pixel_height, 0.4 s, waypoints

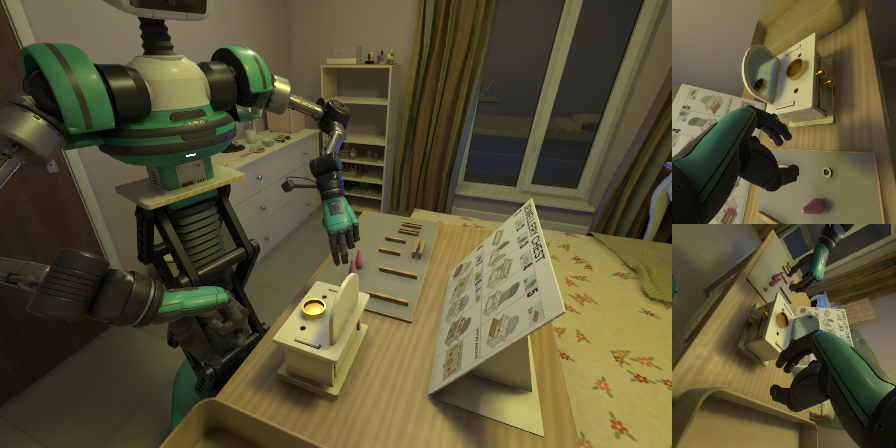R -171 393 349, 38 91 -14, 53 -9 84, 24, tips 15 27 125, 23 66 125, 6 66 125, -10 41 66, -21 39 59. L 3 435 674, 14 99 2, -17 0 99, 36, tips 15 -21 124, 24 -72 126, 6 -72 126, -10 -40 66, -21 -39 60. Base. Camera 575, 0 46 89, 100 1 0

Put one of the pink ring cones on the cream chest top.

R225347182500500500501t500500500m500500500r500500500l500500500 L352250100501475499501t500500500i500500500m500500500r500500500l500500500
